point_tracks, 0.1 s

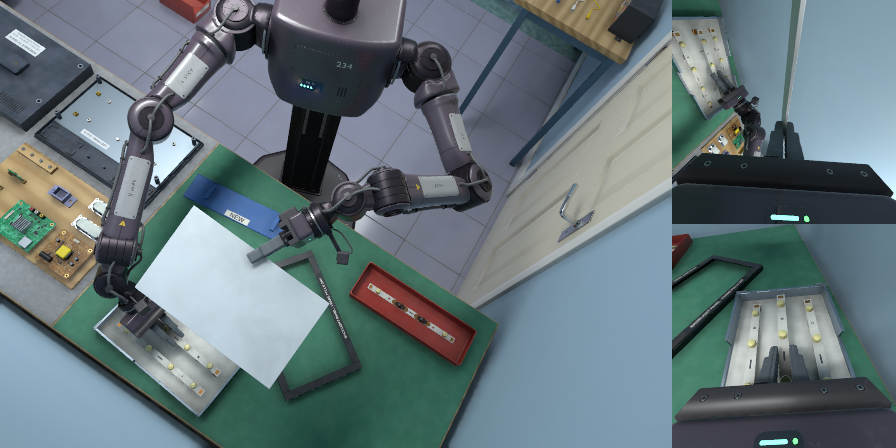R -384 270 1240, 52 71 47, -59 70 -41, 15. L -154 62 991, -87 50 1, -6 -9 -99, 3. Base. Camera 1331, 17 -40 -90
0: (138.7, 303.9, 1.184)
1: (179.1, 330.3, 1.247)
2: (168.7, 341.9, 1.233)
10: (308.8, 223.9, 0.990)
11: (253.0, 255.1, 0.980)
12: (255.5, 255.5, 1.002)
base: (0.000, 0.000, 0.000)

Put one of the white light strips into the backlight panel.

0: (138.6, 303.8, 1.187)
1: (178.2, 331.1, 1.250)
2: (169.2, 341.0, 1.237)
10: (308.7, 223.6, 0.991)
11: (253.0, 254.8, 0.981)
12: (255.2, 255.2, 1.001)
